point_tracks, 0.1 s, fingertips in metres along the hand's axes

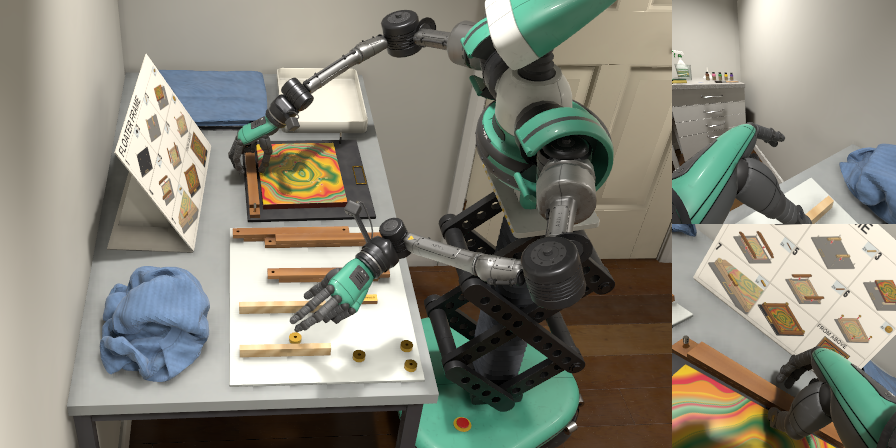R -209 -139 2147, -8 82 56, -99 1 -15, 34, tips 15 22 124, 24 71 125, 6 72 126, -10 41 64, -22 39 57. L -59 157 1623, -78 54 32, 14 -35 93, 96, tips 15 12 123, 24 -106 124, 6 -106 126, -10 -40 67, -21 -39 59. Base. Camera 1300, 7 -77 -63
0: (251.9, 123.7, 2.079)
1: (261.5, 166.8, 2.151)
2: (239.6, 166.7, 2.143)
3 thumb: (0.015, 0.022, 0.124)
4 index: (0.024, 0.071, 0.125)
5 middle: (0.006, 0.072, 0.126)
6 ring: (-0.010, 0.041, 0.064)
7 little: (-0.022, 0.039, 0.057)
10: (353.8, 274.0, 1.584)
11: (308.3, 293.9, 1.676)
12: (297.7, 321.4, 1.569)
13 thumb: (0.015, 0.012, 0.123)
14 index: (0.024, -0.106, 0.124)
15 middle: (0.006, -0.106, 0.126)
16 ring: (-0.010, -0.040, 0.067)
17 little: (-0.021, -0.039, 0.059)
base: (0.000, 0.000, 0.000)

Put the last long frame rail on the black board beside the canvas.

0: (251.9, 123.7, 2.079)
1: (261.5, 166.7, 2.151)
2: (239.6, 166.6, 2.143)
3 thumb: (0.016, 0.022, 0.124)
6 ring: (-0.010, 0.041, 0.066)
7 little: (-0.021, 0.039, 0.059)
10: (353.8, 274.1, 1.584)
11: (308.2, 294.0, 1.676)
12: (297.7, 321.4, 1.569)
15 middle: (0.006, -0.107, 0.126)
17 little: (-0.021, -0.039, 0.060)
